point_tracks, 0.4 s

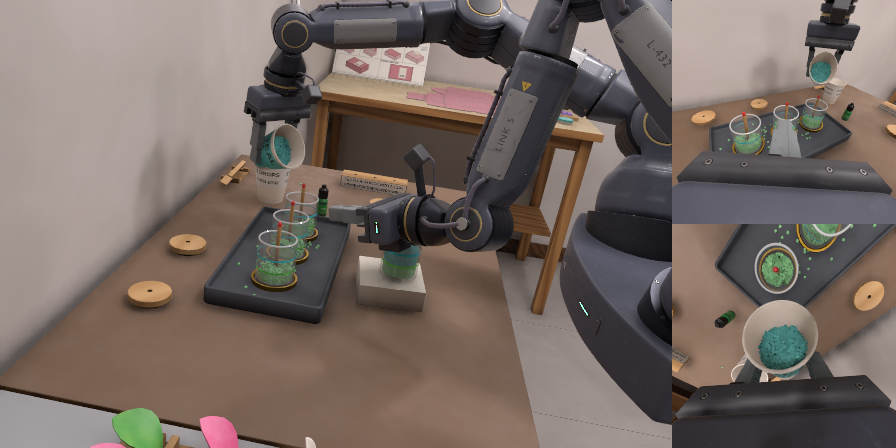R -118 -127 1105, -21 86 47, -74 18 -65, 54. L 4 -16 907, -78 -7 62, 61 -23 75, 0. Base. Camera 462, 12 -91 -39
0: (280.9, 88.5, 1.049)
1: (285.7, 150.4, 1.129)
2: (252.6, 154.6, 1.082)
10: (407.5, 217.8, 0.833)
11: (341.9, 210.8, 0.914)
12: (333.6, 213.8, 0.899)
base: (0.000, 0.000, 0.000)

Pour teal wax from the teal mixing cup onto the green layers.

0: (280.8, 89.1, 1.049)
1: (285.3, 150.9, 1.129)
2: (253.2, 155.0, 1.083)
10: (407.6, 217.8, 0.833)
11: (342.0, 210.8, 0.914)
12: (333.7, 213.7, 0.899)
